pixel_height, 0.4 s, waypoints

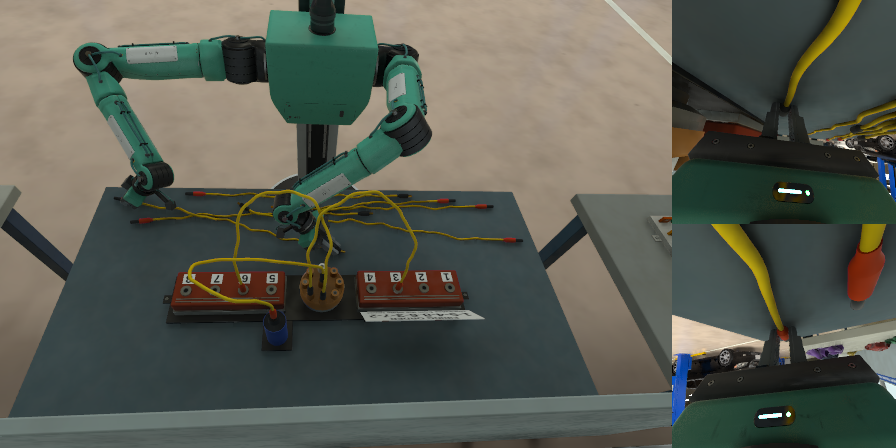R -599 929 724, -70 70 13, -18 0 -98, 14. L 61 929 570, 68 71 -16, 23 0 97, 15. Base. Camera 945, 6 81 58, 100 -7 0

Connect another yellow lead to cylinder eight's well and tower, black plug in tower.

R115176127490500448486 L336224132512500552486 B500500500
